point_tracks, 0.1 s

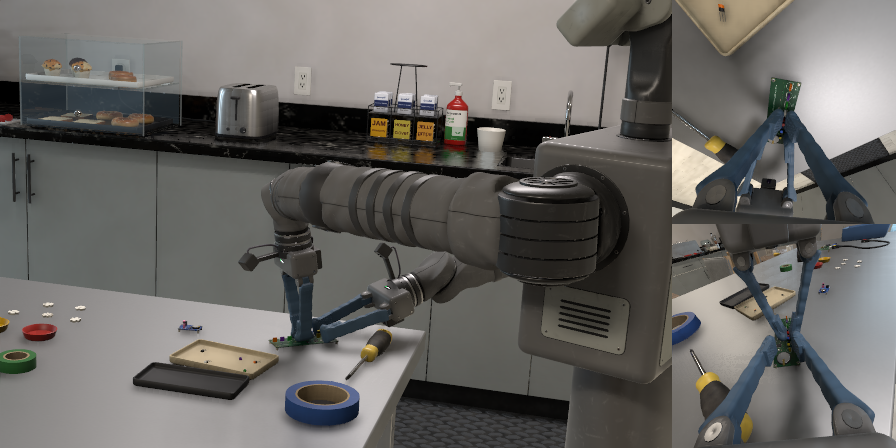R -21 189 1812, -88 36 -32, -42 -23 88, 24. L -61 194 1803, 8 96 28, -41 -23 89, 3. Camera 615, 5 -97 -22
0: (380.6, 302.3, 1.850)
1: (328.2, 331.8, 1.792)
2: (318.3, 324.1, 1.831)
10: (294.9, 267.9, 1.770)
11: (298.5, 329.0, 1.814)
12: (303.3, 333.1, 1.793)

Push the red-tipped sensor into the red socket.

0: (380.5, 305.6, 1.852)
1: (328.3, 335.8, 1.794)
2: (318.5, 328.0, 1.833)
10: (294.9, 267.8, 1.770)
11: (298.0, 328.5, 1.816)
12: (303.8, 333.6, 1.791)
